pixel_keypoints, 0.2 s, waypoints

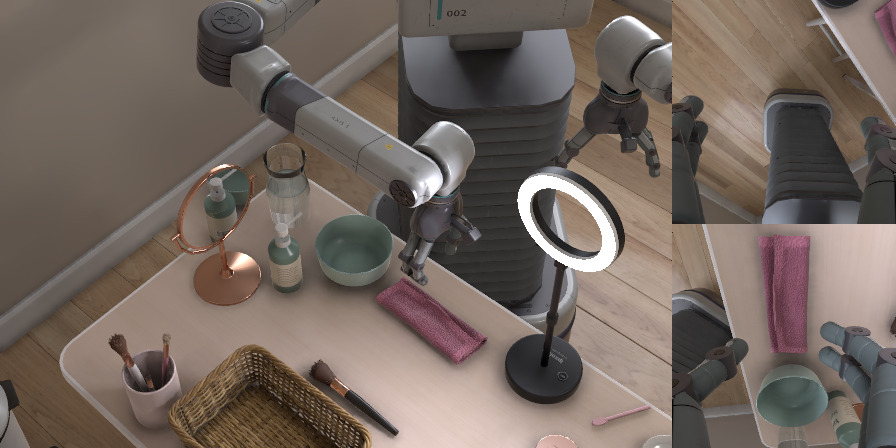R 157 57 1784, 2 67 74, -71 53 -46, 60, tips 0 -39 145, 12 38 147, -12 38 147. L 418 -89 1736, 4 66 75, -100 6 1, 126, tips 0 75 145, 12 -74 147, -12 -74 147. Camera 1543, -4 -66 -75

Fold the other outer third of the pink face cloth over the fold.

R596471489611525491576570491t500500500i500500500m500500500 L778329500
